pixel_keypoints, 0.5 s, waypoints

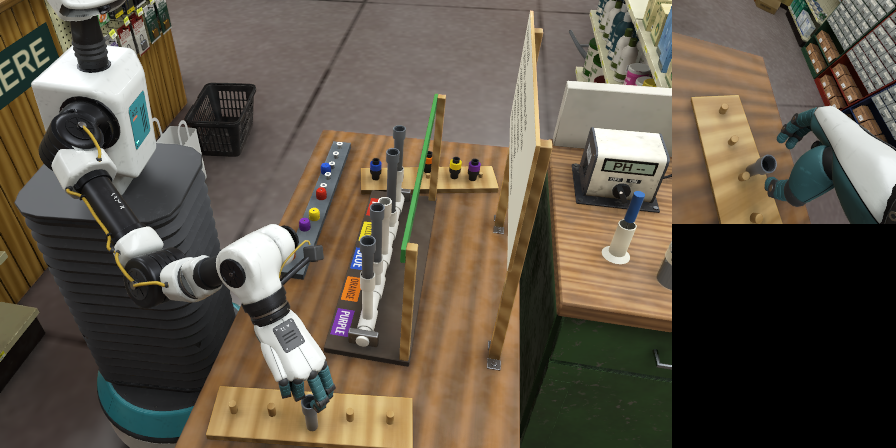R -44 250 899, 4 76 65, 60 51 -62, 46, tips 15 16 124, 24 77 125, 6 77 125, -10 40 66, -21 39 59. Base. Camera 906, -3 -76 -65

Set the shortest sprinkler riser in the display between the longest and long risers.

R465684515460735512482775516t500503500i500498500m500497500r500500500l499500500 B500500500
